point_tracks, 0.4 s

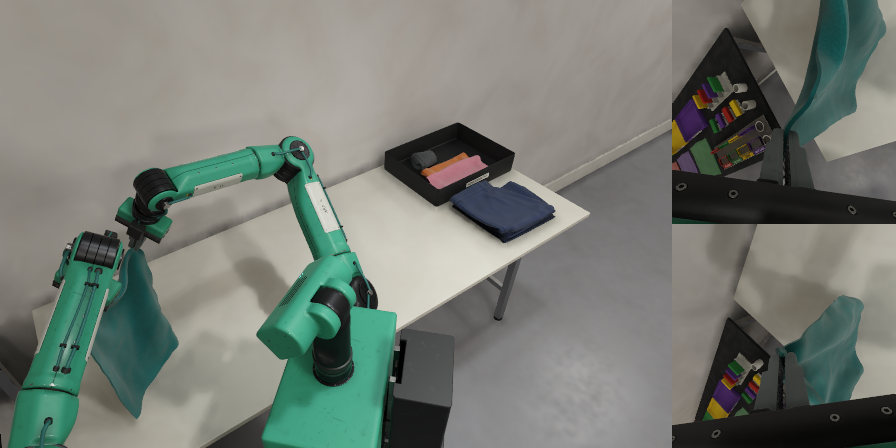R -487 48 1142, -48 58 65, 85 50 18, 4. L -534 175 984, -49 58 65, 84 50 19, 3. Base. Camera 2039, -3 -76 -65
0: (145.5, 213.0, 1.063)
1: (130.1, 240.2, 1.140)
2: (139.2, 245.0, 1.144)
10: (88.7, 277.5, 0.906)
11: (85.3, 309.0, 0.986)
12: (74.8, 303.9, 0.982)
base: (0.000, 0.000, 0.000)

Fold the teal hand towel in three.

0: (146.9, 212.1, 1.065)
1: (131.2, 239.3, 1.140)
2: (140.2, 244.1, 1.145)
10: (90.3, 276.3, 0.907)
11: (87.1, 308.1, 0.987)
12: (75.7, 302.5, 0.983)
base: (-0.028, -0.027, -0.134)
